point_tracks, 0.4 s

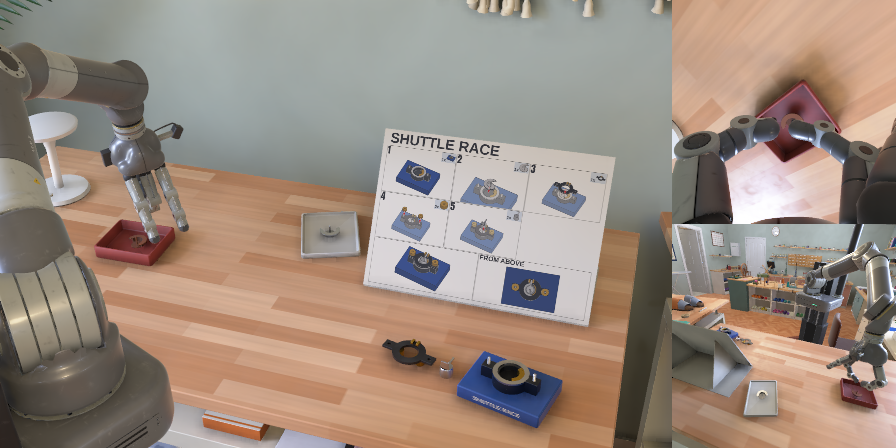R -385 -47 1810, 4 74 67, 49 57 -66, 9, tips 0 -17 158, 30 125 157, 0 15 160, -30 125 157. Base. Camera 1013, -3 -84 -54
0: (135.1, 153.4, 1.729)
1: (144.0, 196.1, 1.819)
2: (149.0, 203.9, 1.800)
3: (0.000, -0.017, 0.158)
4: (0.030, 0.125, 0.157)
5: (0.000, 0.015, 0.160)
6: (-0.030, 0.125, 0.157)
base: (0.000, 0.000, 0.000)

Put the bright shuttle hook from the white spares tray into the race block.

0: (168.6, 125.2, 1.708)
1: (177.9, 155.5, 1.818)
2: (186.4, 164.0, 1.806)
3: (0.000, -0.018, 0.158)
6: (-0.030, 0.124, 0.157)
